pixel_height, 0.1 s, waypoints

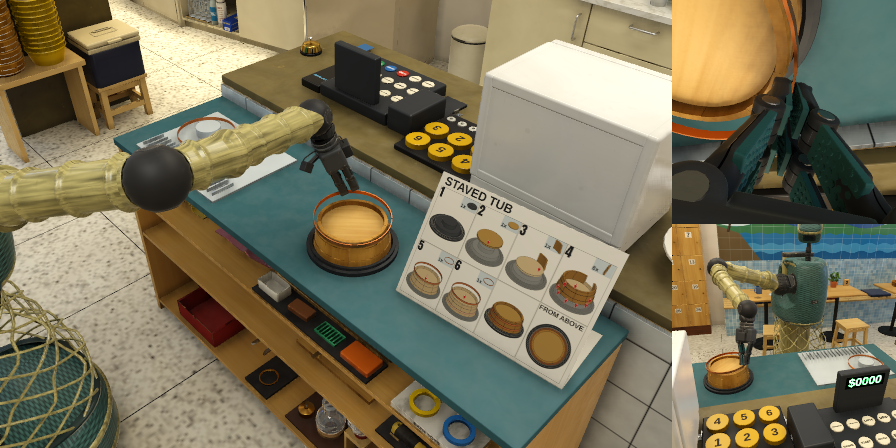R 27 929 1323, 35 93 14, -21 -6 98, 2. Camera 1052, 0 62 78, 100 0 0

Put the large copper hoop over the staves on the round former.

R348189111501500500511
